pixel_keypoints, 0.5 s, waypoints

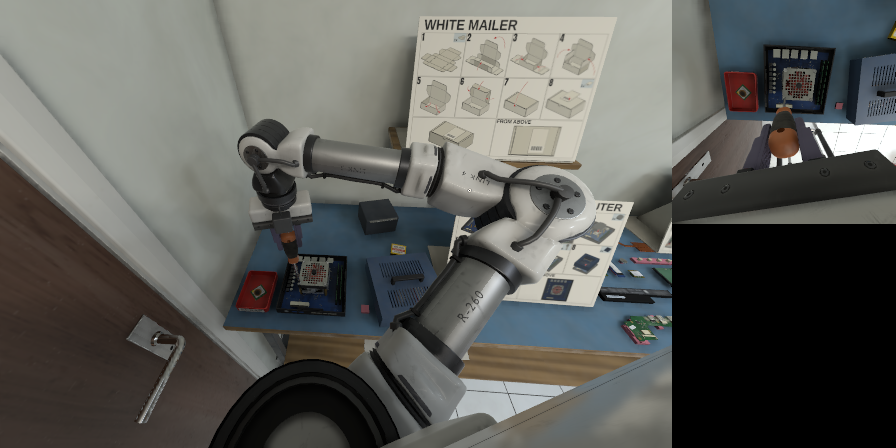R -103 41 499, 1 71 71, 98 -15 14, 31. Base. Head -16 45. Camera 621, 0 -71 -71

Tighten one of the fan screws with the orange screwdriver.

R444465503450519533458536470 E500500
